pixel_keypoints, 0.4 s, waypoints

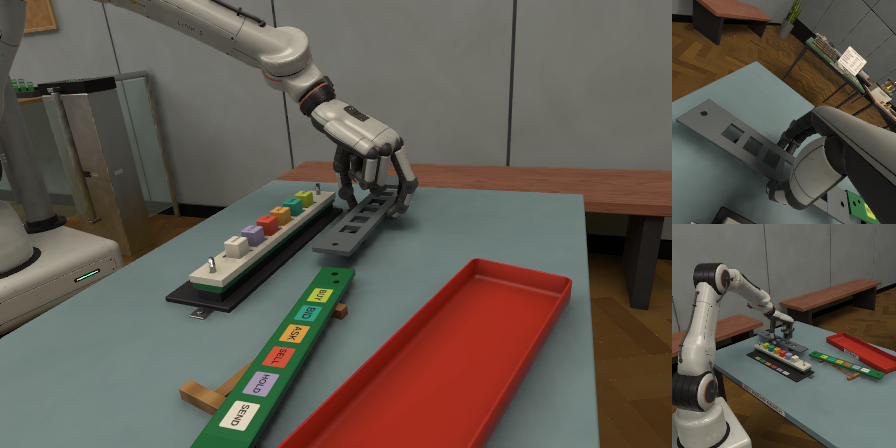R 68 -34 859, 9 92 37, 91 8 -41, 57, tips 21 25 177, 34 103 178, 9 103 178, -14 61 79, -31 60 72. Base. Camera 1182, -9 -92 -37

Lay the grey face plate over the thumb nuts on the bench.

R533379505518476503556479506t500499500i500501500m500501500r500500500l501500500 B500500500
